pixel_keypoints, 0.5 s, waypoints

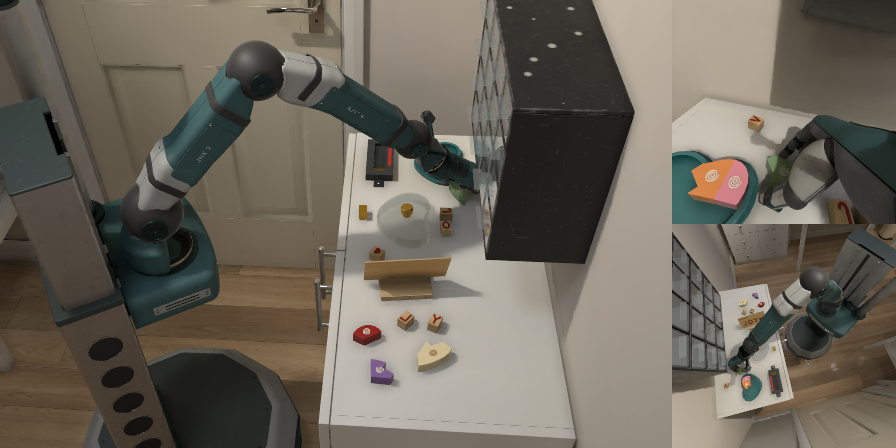R 280 -85 1552, 9 29 95, 94 28 -18, 32, tips 15 10 124, 15 69 126, 6 43 71. Base. Camera 1855, -2 -71 -70

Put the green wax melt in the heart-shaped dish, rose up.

R632375505614435488639429496t500501500i500514500m500500502 B500500500
